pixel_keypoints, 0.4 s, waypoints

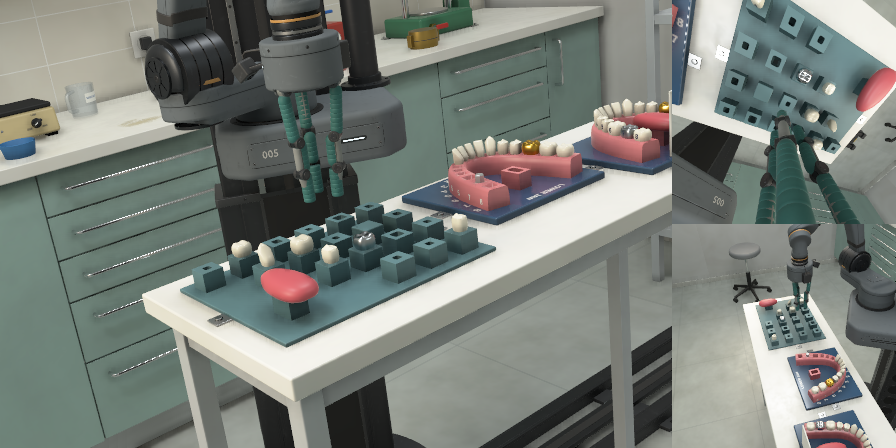R -20 -49 1146, 14 93 34, 26 30 -92, 28. Base. Camera 390, -14 -94 -32

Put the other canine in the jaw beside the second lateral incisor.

R403364430419495434420514431 B500500500
